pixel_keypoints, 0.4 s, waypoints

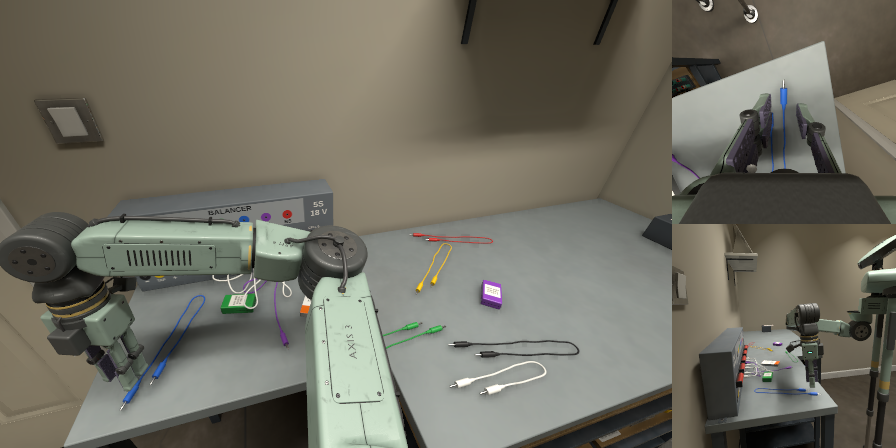R -359 245 467, 0 88 47, -100 -3 5, 32. Base. Camera 518, 0 -85 -53

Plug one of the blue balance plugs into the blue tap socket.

R257679505299750512275748510
